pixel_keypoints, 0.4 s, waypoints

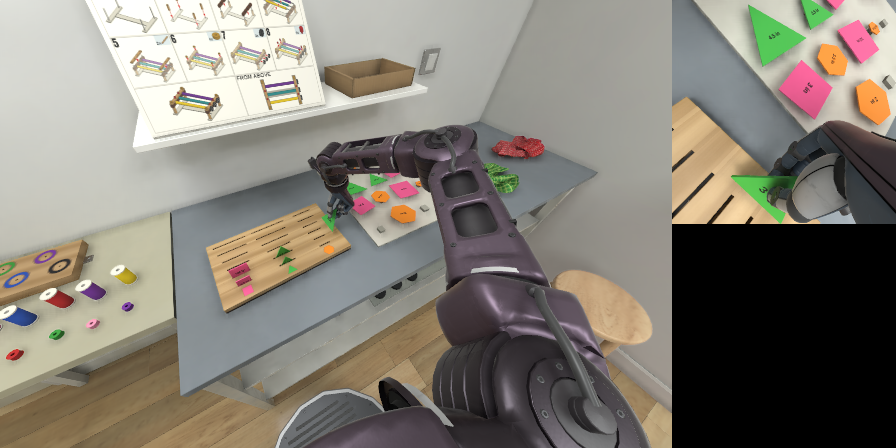R -12 -27 694, -39 80 46, 73 -5 68, 0, tips 12 34 103, 20 46 104, 5 45 104, -8 35 47, -18 35 43. Base. Head -28 47. Camera 563, 0 -68 -73

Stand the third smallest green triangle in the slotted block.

R500432495486488486489486489t500503499i499498499m500499499r499501501l500499501 B500500500 E495501
